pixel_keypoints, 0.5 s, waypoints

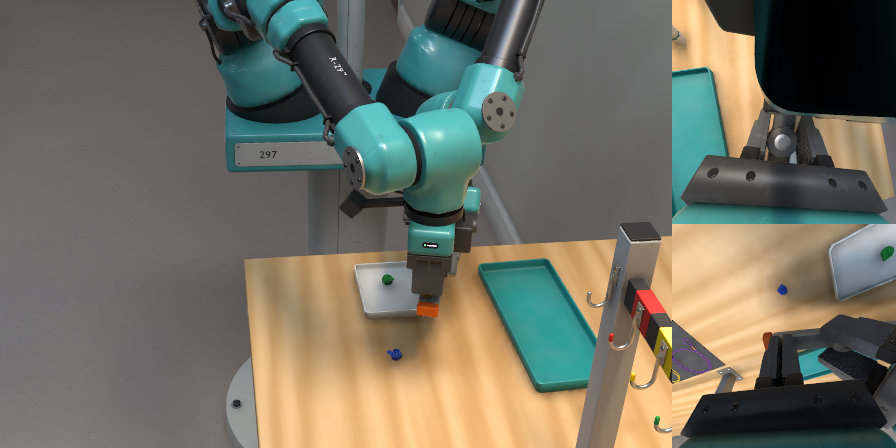R 114 72 1261, -1 84 54, 13 -53 84, 3. L 130 53 1321, -13 98 -12, -98 -11 14, 32. Camera 868, 2 -84 -54

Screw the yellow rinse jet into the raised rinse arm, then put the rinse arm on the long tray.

R596462500589604489592566511 L608425500590558498606561502
